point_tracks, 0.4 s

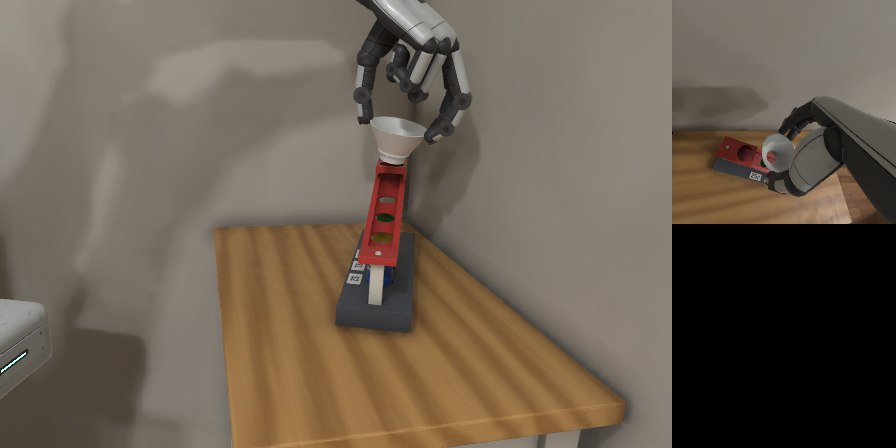R 90 -146 776, -15 89 44, 93 27 -23, 77, tips 21 18 176, 34 116 178, 9 116 178, -14 60 79, -31 60 72. Camera 313, 4 -96 -29
0: (417.8, 29.0, 0.723)
1: (366.2, 110.4, 0.787)
2: (432.9, 126.4, 0.764)
3: (0.021, 0.018, 0.176)
4: (0.034, 0.116, 0.178)
5: (0.009, 0.116, 0.178)
6: (-0.014, 0.060, 0.079)
7: (-0.031, 0.060, 0.072)

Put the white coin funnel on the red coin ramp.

0: (419.7, 33.1, 0.770)
1: (373.7, 108.6, 0.835)
2: (426.4, 123.2, 0.817)
3: (0.022, 0.027, 0.176)
4: (0.034, 0.112, 0.177)
5: (0.009, 0.112, 0.177)
6: (-0.014, 0.060, 0.080)
